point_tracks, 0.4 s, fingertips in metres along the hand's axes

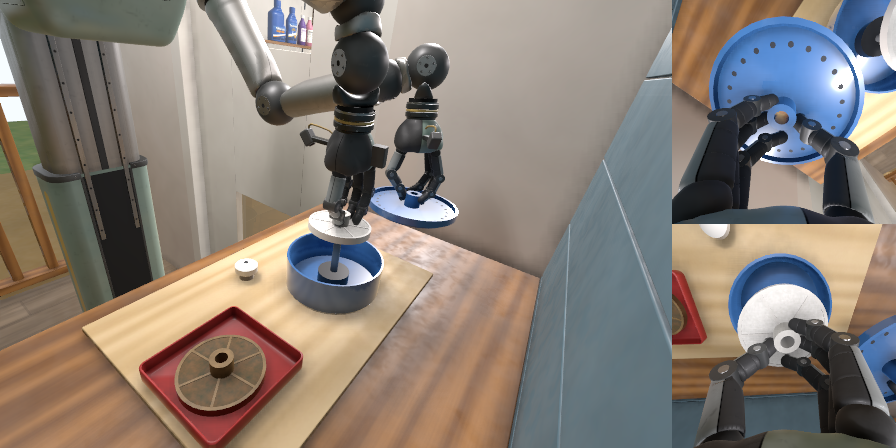R 14 -16 545, -8 85 52, 50 -42 76, 20, tips 0 -16 144, 23 14 146, 0 22 147, -23 2 141. L 157 -65 655, -3 93 37, -100 -3 -1, 22, tips 0 18 145, 23 -15 146, 0 -22 147, -23 -1 141. Base. Camera 403, 11 -88 -47
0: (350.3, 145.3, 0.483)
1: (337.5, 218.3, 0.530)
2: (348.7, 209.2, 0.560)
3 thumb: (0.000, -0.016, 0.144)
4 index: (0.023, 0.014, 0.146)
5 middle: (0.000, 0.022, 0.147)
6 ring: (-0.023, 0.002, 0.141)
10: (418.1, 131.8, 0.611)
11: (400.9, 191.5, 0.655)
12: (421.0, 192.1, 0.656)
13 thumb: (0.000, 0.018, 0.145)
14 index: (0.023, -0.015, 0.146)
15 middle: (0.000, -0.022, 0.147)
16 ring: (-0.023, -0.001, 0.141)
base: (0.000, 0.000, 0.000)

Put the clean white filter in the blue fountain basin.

0: (346.8, 153.8, 0.482)
1: (338.4, 223.2, 0.539)
2: (345.5, 216.5, 0.558)
3 thumb: (0.000, 0.007, 0.133)
4 index: (0.023, -0.001, 0.139)
5 middle: (0.000, -0.001, 0.139)
10: (418.2, 131.2, 0.611)
11: (404.5, 191.1, 0.655)
12: (417.6, 191.5, 0.655)
13 thumb: (0.000, -0.006, 0.134)
14 index: (0.023, 0.002, 0.138)
15 middle: (0.000, 0.002, 0.138)
